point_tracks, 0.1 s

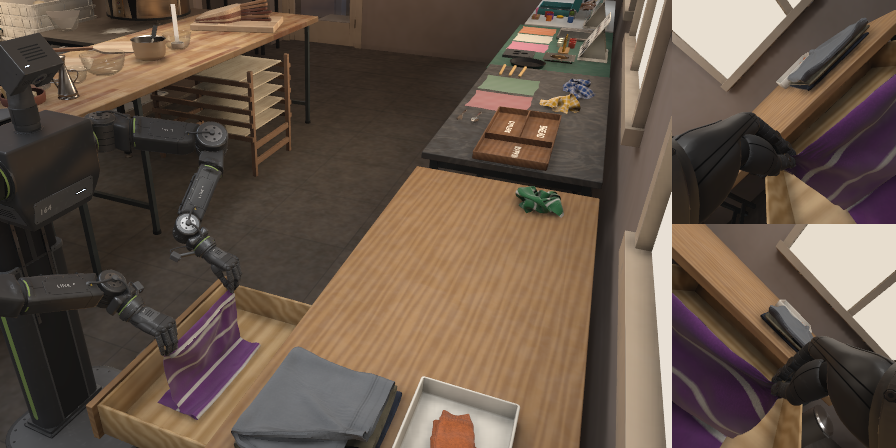R -387 290 1407, 27 88 39, 91 -9 -41, 0, tips 13 32 105, 18 41 105, 2 39 104, -11 38 103, -23 40 92. L -285 173 1613, 25 90 36, -85 3 52, 0, tips 13 -36 105, 19 -45 106, 4 -40 106, -10 -38 102, -23 -40 92. Base. Camera 1836, 1 -87 -49
0: (152.0, 303.3, 1.360)
1: (168.2, 345.5, 1.411)
2: (174.9, 345.4, 1.403)
3: (0.013, 0.032, 0.105)
4: (0.018, 0.041, 0.105)
5: (0.002, 0.039, 0.104)
6: (-0.011, 0.038, 0.103)
7: (-0.023, 0.040, 0.092)
10: (215.9, 247.7, 1.570)
11: (227.2, 286.8, 1.618)
12: (232.8, 287.0, 1.607)
13: (0.013, -0.036, 0.105)
14: (0.019, -0.045, 0.106)
15: (0.004, -0.040, 0.106)
16: (-0.010, -0.038, 0.102)
17: (-0.023, -0.040, 0.092)
base: (0.000, 0.000, 0.000)

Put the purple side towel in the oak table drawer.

0: (148.8, 306.1, 1.369)
1: (164.1, 348.0, 1.420)
2: (170.8, 348.0, 1.412)
3: (0.017, 0.064, 0.087)
4: (0.015, 0.022, 0.095)
5: (0.005, 0.032, 0.100)
6: (-0.011, 0.039, 0.103)
7: (-0.023, 0.041, 0.092)
10: (212.8, 250.7, 1.579)
11: (223.7, 289.3, 1.628)
12: (229.3, 289.6, 1.618)
13: (0.017, -0.069, 0.086)
14: (0.015, -0.025, 0.096)
15: (0.004, -0.029, 0.100)
